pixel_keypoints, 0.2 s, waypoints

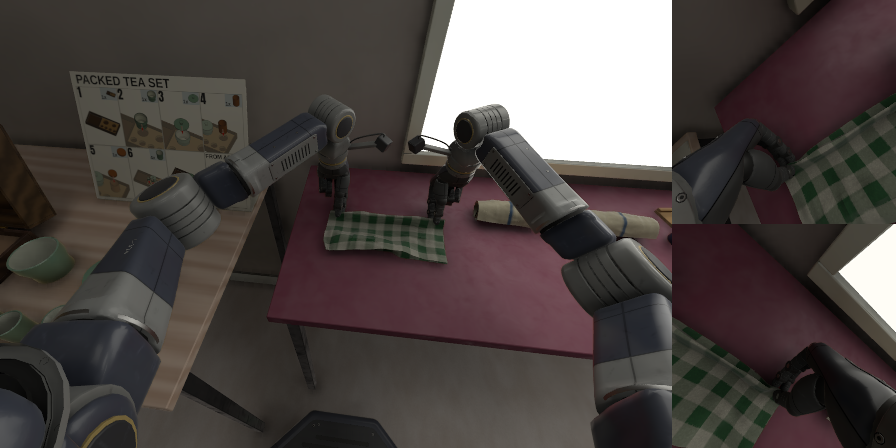R 240 -17 665, -5 94 35, 10 -34 94, 0, tips 15 35 125, 25 49 125, 7 50 125, -10 43 56, -22 42 51. L 6 -36 682, -5 94 35, -10 34 -94, 0, tips 15 -36 125, 23 -51 126, 7 -51 126, -11 -43 56, -22 -42 51. Base. Camera 1285, 0 -67 -75

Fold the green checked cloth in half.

R608410496602492468596480523t500480500i500528501m499524501r500497510l501498507 L504401496500480470503469523t500521500i501476500m499476500r500502507l501502506 B500501500
